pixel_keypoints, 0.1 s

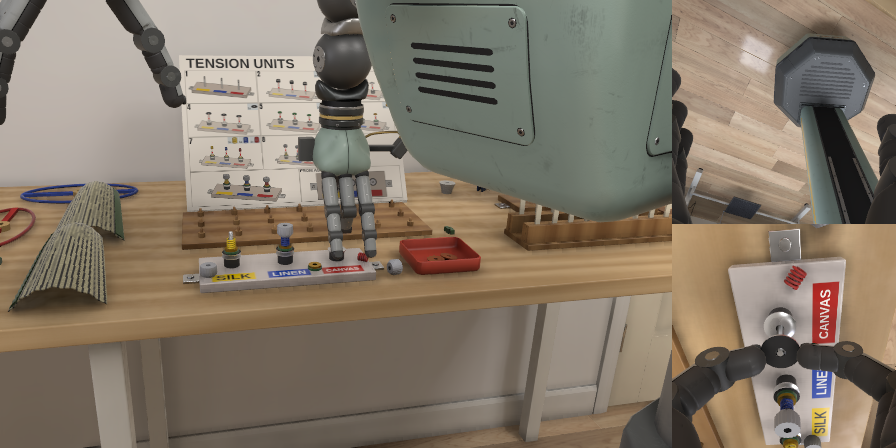R 3 6 856, -2 94 33, 23 32 -92, 19, tips 0 -21 129, 23 86 142, 0 16 130, -23 92 138. L -210 -109 507, -2 94 34, 81 -18 56, 126, tips 0 76 145, 23 -74 147, 0 -74 147, -23 -74 147. Base. Camera 356, 2 -94 -34

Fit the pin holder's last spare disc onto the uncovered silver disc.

R502381500498501492502509508t500503499i500500500m500497498r500501500 L234107500 B500500500
